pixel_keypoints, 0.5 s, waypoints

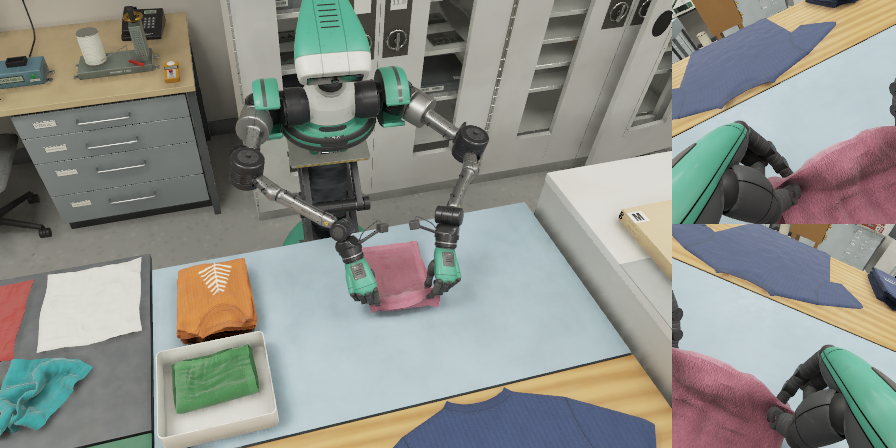R 110 208 1510, 31 66 69, 18 67 -72, 0, tips 19 39 123, 16 58 123, 6 45 63, -10 43 56, -22 42 51. L 258 190 1527, -27 74 62, -19 -67 72, 0, tips 18 -39 123, 18 -57 125, 6 -45 62, -10 -43 56, -22 -42 51. Base. Camera 2077, -1 -70 -71

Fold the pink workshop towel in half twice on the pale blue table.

R527564499538601498540608498t499514495i502486495m500500501r500500500l500500500 L608548498590590497592599497t500485494i501517493m500500500r499500501l501500501 B500500500
